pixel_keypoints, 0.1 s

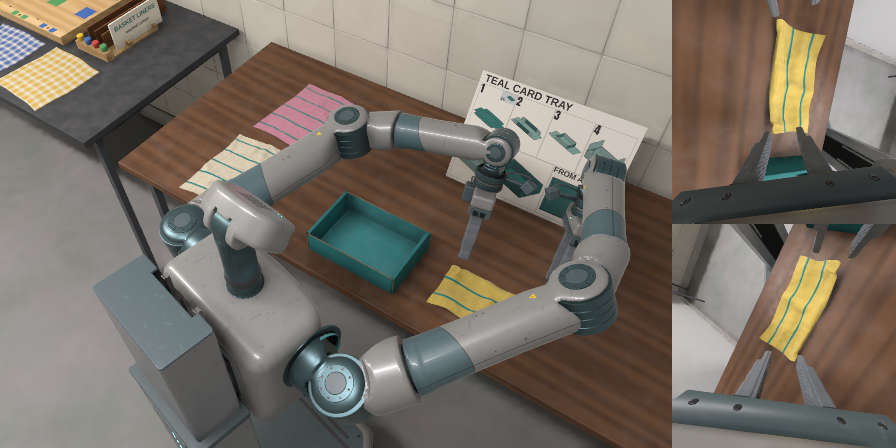R 481 126 1368, -24 87 43, 22 -38 90, 46. L 302 55 1440, -17 83 53, -29 47 -83, 46. Base. Camera 1257, -4 -64 -77

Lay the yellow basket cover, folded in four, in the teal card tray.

R736513495719594498712570498 L639473488627549494627523493 B500500500
